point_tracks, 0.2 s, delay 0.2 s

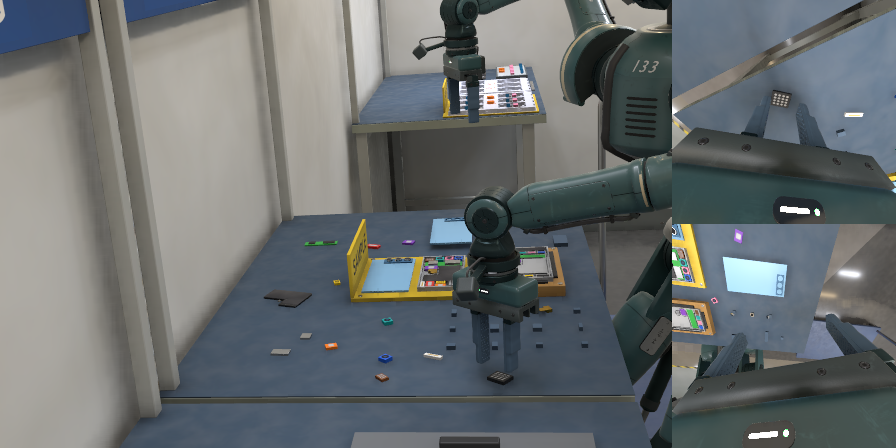R 266 -232 1925, 9 95 29, -19 -27 95, 110. L 222 184 1279, 8 95 29, -70 -16 70, 37. Base. Camera 592, -9 -95 -29
0: (460.4, 53.2, 1.891)
1: (473.5, 116.3, 1.864)
2: (453.4, 106.8, 1.987)
10: (493.2, 275.0, 1.244)
11: (479.3, 351.4, 1.299)
12: (513.0, 361.9, 1.259)
base: (0.000, 0.000, 0.000)

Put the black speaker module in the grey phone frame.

0: (460.4, 53.2, 1.891)
1: (473.5, 116.3, 1.864)
2: (453.4, 106.8, 1.986)
10: (495.3, 280.5, 1.244)
11: (481.6, 357.0, 1.298)
12: (515.4, 367.5, 1.258)
